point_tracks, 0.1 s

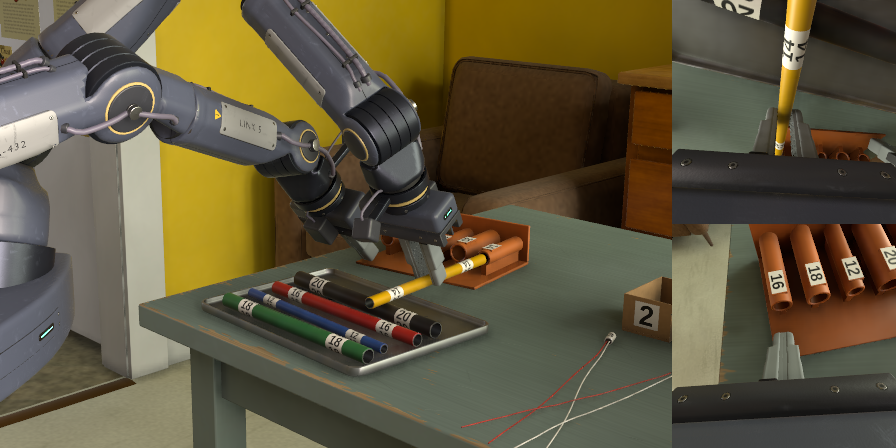R 43 36 1556, 48 59 65, 71 18 -68, 0. L 115 59 1385, 29 75 59, -79 -16 59, 13. Camera 1236, 0 -97 -26
0: (324.0, 197.2, 1.478)
1: (360.9, 247.7, 1.563)
2: (371.4, 250.5, 1.549)
10: (403.4, 196.6, 1.314)
11: (417.2, 268.5, 1.395)
12: (439.8, 273.5, 1.375)

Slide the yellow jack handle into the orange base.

0: (324.0, 203.6, 1.480)
1: (360.1, 254.8, 1.564)
2: (370.7, 257.6, 1.551)
10: (405.3, 195.4, 1.316)
11: (422.9, 268.3, 1.392)
12: (436.6, 271.2, 1.381)
